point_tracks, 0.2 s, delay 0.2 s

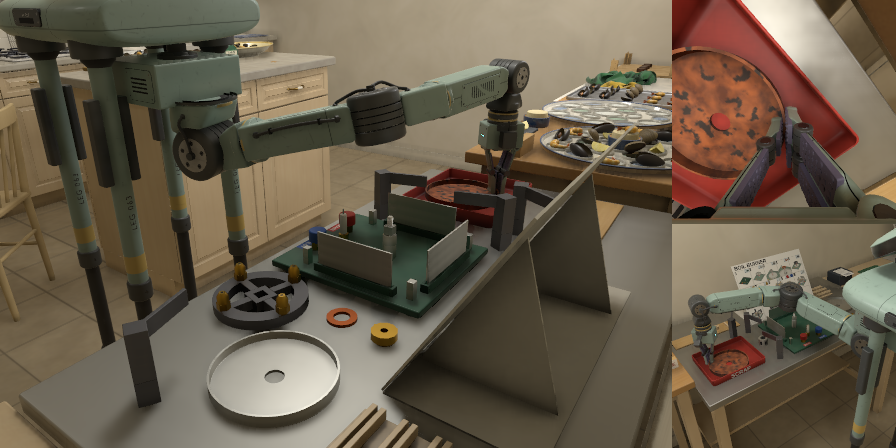R 366 -88 1229, 2 92 40, 99 -7 13, 2. Base. Camera 445, -2 -92 -40
0: (499.9, 133.3, 1.181)
1: (489.6, 184.9, 1.227)
2: (498.9, 184.3, 1.230)
base: (0.000, 0.000, 0.000)

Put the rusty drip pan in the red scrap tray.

0: (499.8, 133.7, 1.181)
1: (486.9, 185.5, 1.227)
2: (501.4, 184.6, 1.232)
